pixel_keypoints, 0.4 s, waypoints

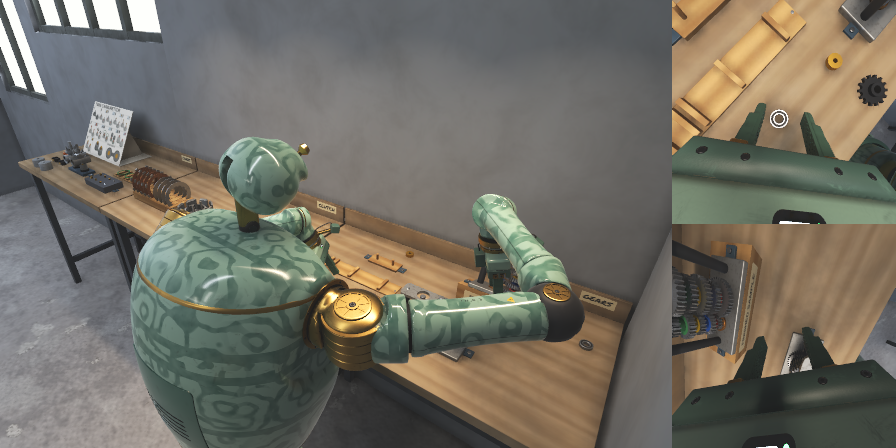R 384 156 989, 20 87 46, -17 49 -85, 50. L -8 157 1231, 50 79 35, -14 48 -87, 50. Base. Camera 1648, -2 -87 -49

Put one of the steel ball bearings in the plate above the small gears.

R708566494701604503722631505 L475531500495587500498567500 B500500500
